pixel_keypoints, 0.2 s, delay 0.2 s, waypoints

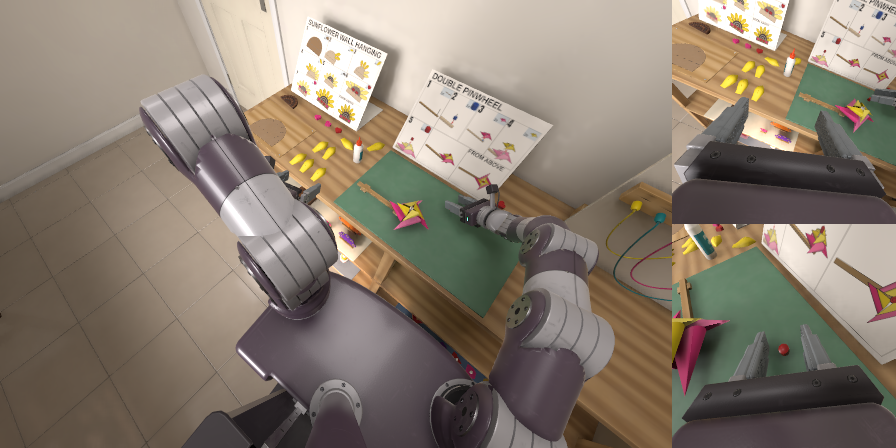R 416 -76 899, -34 -40 85, 91 -37 19, 46. L -98 -116 718, 43 -42 80, 88 39 -26, 94. Base. Camera 796, 0 -48 -88

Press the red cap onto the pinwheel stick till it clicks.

R642488511608473511622465509 L438458500482448500447426500 B500500500
